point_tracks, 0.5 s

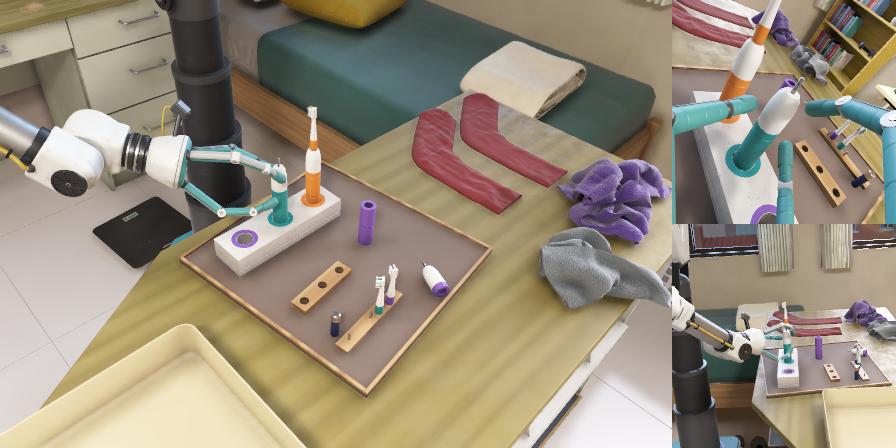R -100 -66 902, 95 20 26, 6 66 -75, 48, tips 0 -35 199, 23 16 198, -24 16 199. Camera 690, 4 -74 -67
0: (201.3, 166.4, 0.872)
1: (275.0, 170.9, 0.928)
2: (274.2, 195.7, 0.877)
3: (0.000, -0.035, 0.199)
4: (0.023, 0.016, 0.198)
5: (-0.024, 0.016, 0.199)

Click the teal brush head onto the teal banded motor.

0: (178.3, 131.5, 0.805)
1: (255.6, 149.4, 0.872)
2: (253.6, 173.2, 0.817)
3: (0.000, -0.032, 0.199)
4: (0.027, 0.016, 0.199)
5: (-0.027, 0.016, 0.200)
